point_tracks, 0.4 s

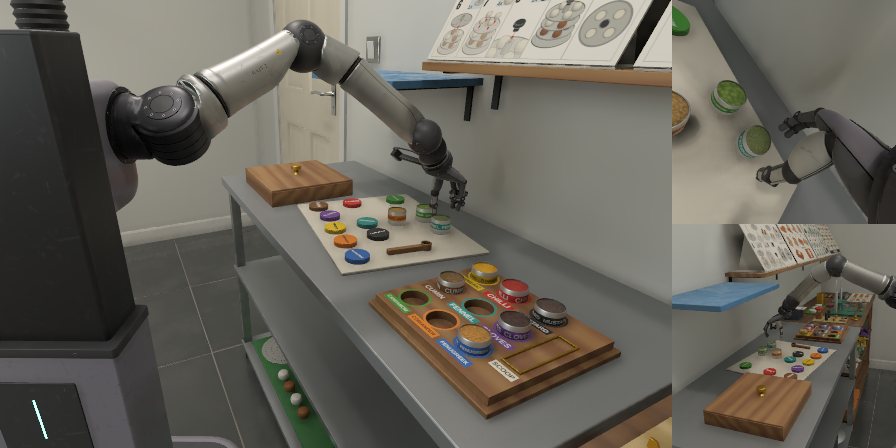R 253 -37 987, 0 93 38, 84 -20 50, 57, tips 12 4 105, 20 74 105, 5 74 106, -8 34 55. Base. Camera 416, 0 -92 -38
0: (449.6, 155.8, 0.942)
1: (432.1, 210.0, 0.968)
2: (455.9, 203.9, 1.007)
3: (0.012, 0.004, 0.105)
4: (0.020, 0.074, 0.105)
5: (0.005, 0.074, 0.106)
6: (-0.008, 0.034, 0.055)
base: (0.000, 0.000, 0.000)

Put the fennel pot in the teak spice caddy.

0: (446.6, 160.0, 0.967)
1: (430.2, 213.0, 0.991)
2: (452.3, 206.4, 1.033)
5: (0.005, 0.075, 0.106)
